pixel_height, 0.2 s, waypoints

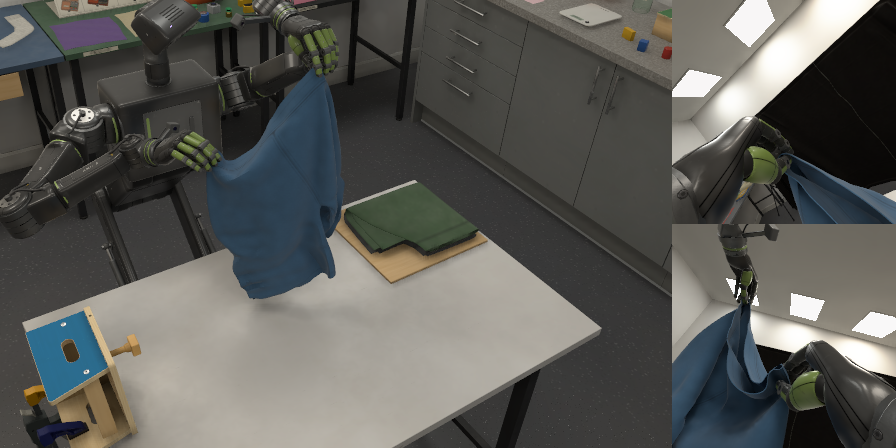R -226 897 1350, 86 30 -41, 19 -94 -29, 0, tips 16 45 121, 20 60 125, 4 58 125, -12 54 122, -28 56 109. L -4 686 1386, 41 72 -56, -41 70 59, 0, tips 16 -48 121, 23 -59 126, 4 -54 124, -12 -51 122, -27 -53 109. Base. Camera 1315, 3 62 79, 100 -5 0

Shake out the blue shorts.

R206158436501493508500t502521490i500482494m500493497r500500500l500500500 L318070628501508501500t502480489i497519492m500504497r500500500l500500500 B500500500
